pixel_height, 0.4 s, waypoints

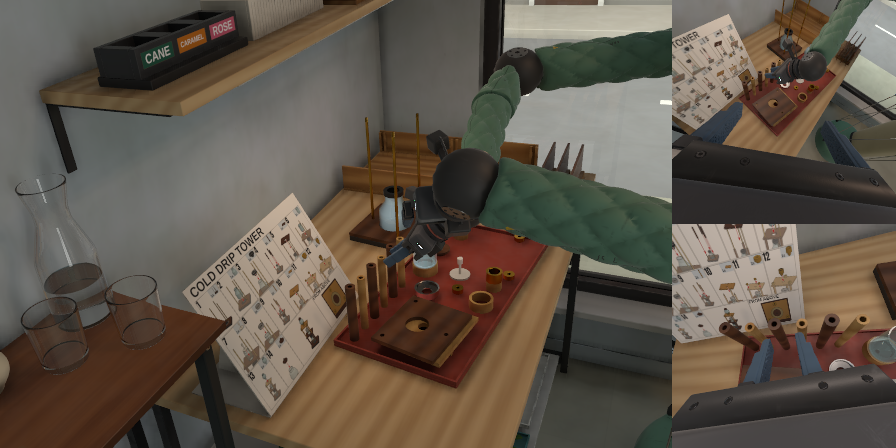R 59 755 1197, -67 68 29, 40 0 92, 32. L 129 496 891, -2 64 77, 100 0 3, 110. Camera 927, -4 49 87, 100 9 0

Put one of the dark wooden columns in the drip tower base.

R378284163502496505500 L445215431
